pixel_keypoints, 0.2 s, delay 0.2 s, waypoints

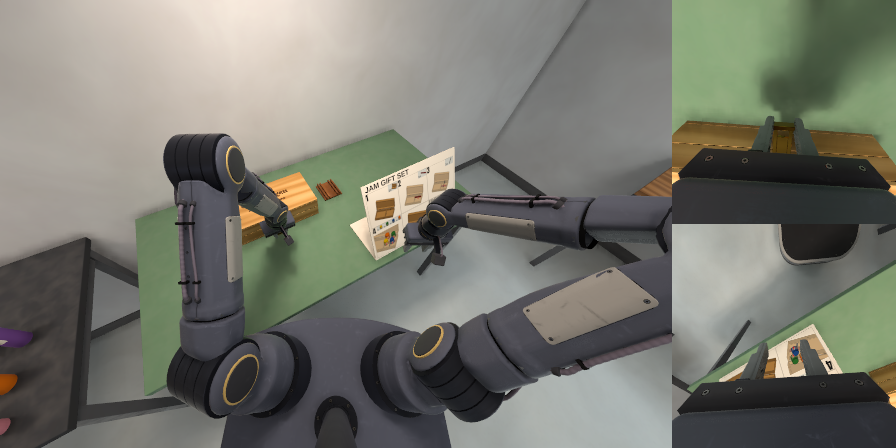R 240 72 677, 0 47 89, -100 1 0, 45. L -215 36 871, -13 36 92, -88 39 -27, 28. Base. Head 0 55. Camera 788, 0 -57 -82

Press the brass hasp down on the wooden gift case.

R592508500588534500567534500 L441495503440515504449509501 B500500500
